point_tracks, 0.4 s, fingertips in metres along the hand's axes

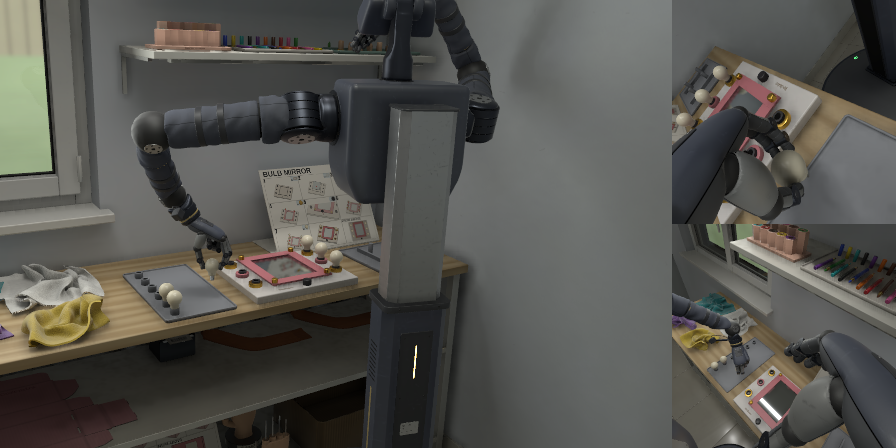R 99 -468 1757, -30 94 -16, -85 -19 49, 96, tips 15 -12 123, 21 106 124, 4 106 125, -13 107 122, -28 104 102. L -342 112 1847, -5 96 28, -98 0 -19, 30, tips 16 -24 124, 24 -69 125, 6 -69 125, -10 -40 58, -21 -40 52. Base. Camera 1503, 5 -96 -28
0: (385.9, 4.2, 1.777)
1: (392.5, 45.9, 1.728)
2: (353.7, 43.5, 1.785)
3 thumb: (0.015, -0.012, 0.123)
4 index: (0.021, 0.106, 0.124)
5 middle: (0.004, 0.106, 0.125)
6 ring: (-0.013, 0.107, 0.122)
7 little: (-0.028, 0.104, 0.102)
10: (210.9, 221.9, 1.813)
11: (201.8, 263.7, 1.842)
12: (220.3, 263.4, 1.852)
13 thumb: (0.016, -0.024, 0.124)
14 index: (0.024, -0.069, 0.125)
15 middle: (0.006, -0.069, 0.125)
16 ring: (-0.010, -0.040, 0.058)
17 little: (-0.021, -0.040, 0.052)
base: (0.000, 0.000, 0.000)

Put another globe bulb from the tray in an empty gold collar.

0: (386.1, 4.2, 1.777)
1: (392.6, 45.9, 1.728)
2: (353.9, 43.5, 1.785)
10: (245.0, 220.8, 1.836)
11: (238.4, 262.4, 1.865)
12: (250.9, 261.5, 1.876)
13 thumb: (0.016, -0.041, 0.120)
14 index: (0.023, -0.061, 0.123)
15 middle: (0.006, -0.060, 0.122)
16 ring: (-0.010, -0.041, 0.057)
17 little: (-0.021, -0.041, 0.051)
base: (0.000, 0.000, -0.001)
